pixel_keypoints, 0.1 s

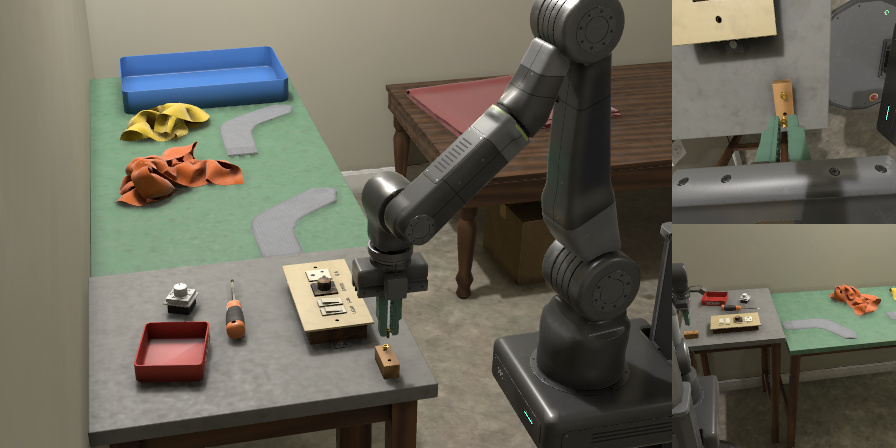R 84 164 1604, 0 89 46, 98 -10 19, 8. Base. Camera 960, -1 -89 -45

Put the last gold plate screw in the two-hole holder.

R555580501548678501559676500 B500500500
